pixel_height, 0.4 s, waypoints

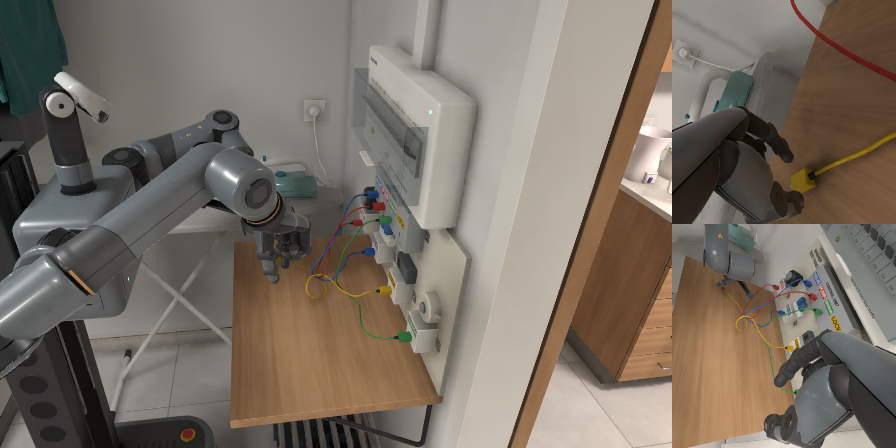R -76 481 678, 4 100 -7, 45 5 89, 18, tips 17 23 123, 26 70 125, 6 44 74, -13 40 66. L -135 780 1197, -33 92 19, -32 8 -95, 18, tips 16 -22 123, 26 -70 124, 6 -44 75, -13 -41 66. Base. Camera 815, 2 50 87, 100 -3 0

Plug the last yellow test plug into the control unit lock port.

R281267334500500500500t500500500i500500500m500500499r500500500 L280253017500500500501t500500500i500500500m500500499r500500500 B500500500
